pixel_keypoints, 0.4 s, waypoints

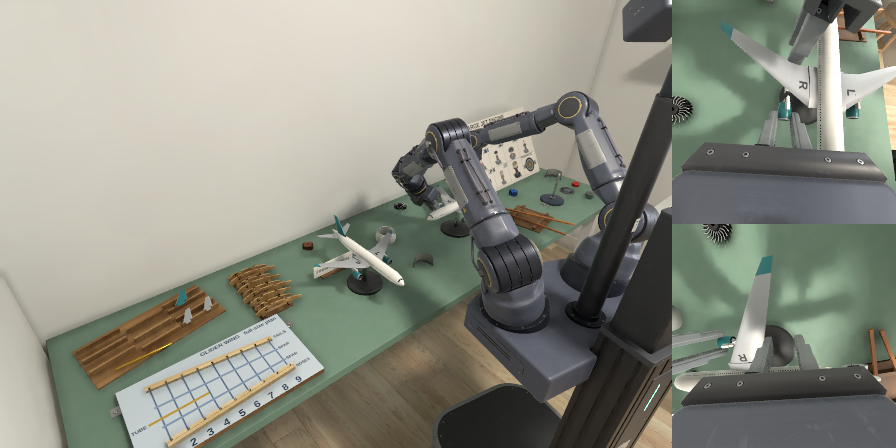R 445 -98 1554, -14 84 53, 84 -18 51, 32. L 350 -58 1512, 57 52 63, 58 29 -76, 18. Base. Camera 848, -1 -85 -53

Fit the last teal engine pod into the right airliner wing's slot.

R630414500614460498626457502 L583444500600475503595472498 B500500500
